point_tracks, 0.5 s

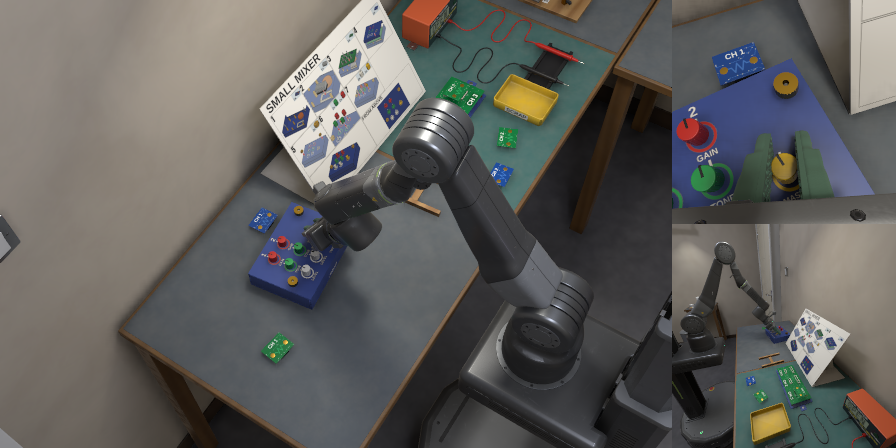R -48 6 1875, -40 0 92, 75 -58 32, 17. Base. Camera 1652, -6 -53 -85
0: (335.1, 225.8, 1.765)
1: (306.6, 230.6, 1.869)
2: (319.4, 220.7, 1.881)
base: (0.000, 0.000, 0.000)

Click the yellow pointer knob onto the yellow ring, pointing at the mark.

0: (337.5, 229.4, 1.767)
1: (310.4, 228.9, 1.873)
2: (317.3, 223.4, 1.879)
